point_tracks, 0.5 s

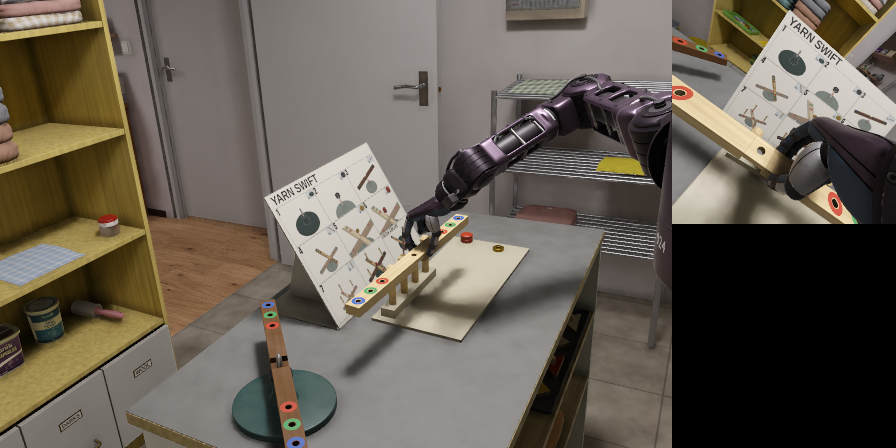R 170 50 1243, 1 95 32, -80 -19 57, 23, tips 12 21 104, 19 57 105, 5 57 105, -9 35 47, -18 35 42. Base. Camera 666, -7 -92 -38
0: (422.6, 189.9, 1.205)
1: (429.9, 250.3, 1.231)
2: (410.9, 245.8, 1.256)
3: (0.012, 0.021, 0.104)
4: (0.019, 0.057, 0.105)
5: (0.005, 0.057, 0.105)
6: (-0.009, 0.035, 0.047)
7: (-0.018, 0.035, 0.042)
base: (0.000, 0.000, 0.000)

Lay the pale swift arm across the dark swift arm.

0: (375.1, 194.1, 1.119)
1: (378.9, 258.4, 1.148)
2: (367.8, 254.2, 1.168)
3: (0.015, 0.049, 0.093)
4: (0.018, 0.043, 0.100)
5: (0.004, 0.042, 0.099)
7: (-0.018, 0.035, 0.043)
